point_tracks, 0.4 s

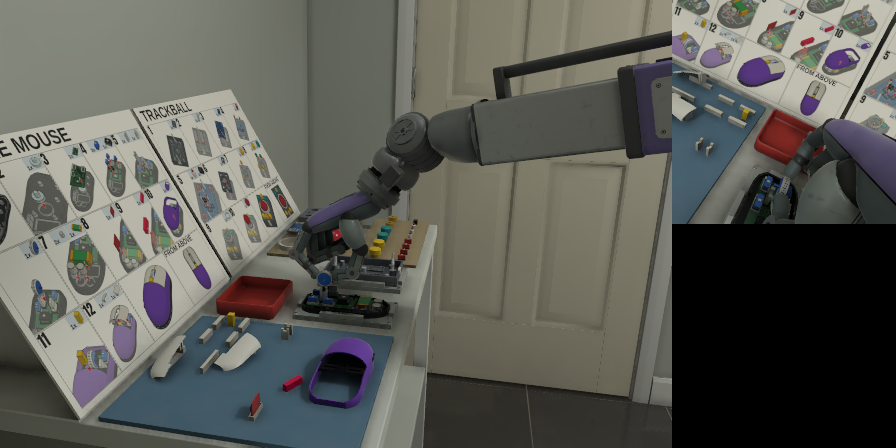R -14 81 864, -7 100 2, -96 -7 26, 2, tips 18 31 104, 18 64 105, 7 33 70, -8 29 64, -17 31 56. Base. Camera 371, 1 -96 -29
0: (330.7, 195.0, 0.862)
1: (332.1, 281.7, 0.861)
2: (317.2, 280.2, 0.867)
3: (0.018, 0.031, 0.104)
4: (0.018, 0.064, 0.105)
5: (0.007, 0.033, 0.070)
6: (-0.008, 0.029, 0.064)
7: (-0.017, 0.031, 0.056)
base: (0.000, 0.000, 0.000)

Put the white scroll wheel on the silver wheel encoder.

0: (334.8, 197.7, 0.863)
1: (331.5, 284.2, 0.861)
2: (317.8, 282.2, 0.866)
3: (0.018, 0.036, 0.102)
4: (0.018, 0.059, 0.103)
6: (-0.009, 0.029, 0.063)
7: (-0.016, 0.031, 0.057)
